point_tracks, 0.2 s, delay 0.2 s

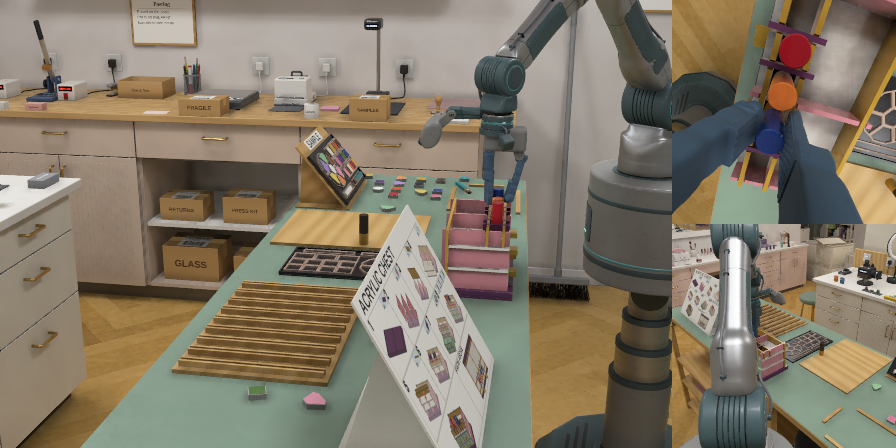R 321 -53 1799, 0 96 30, -98 -6 19, 20. Base. Camera 1522, -1 -95 -30
0: (495.2, 139.3, 1.763)
1: (502.0, 197.5, 1.795)
2: (482.0, 196.5, 1.802)
base: (0.000, 0.000, 0.000)

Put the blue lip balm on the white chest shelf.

0: (495.0, 144.1, 1.766)
1: (500.5, 202.1, 1.798)
2: (483.0, 201.1, 1.805)
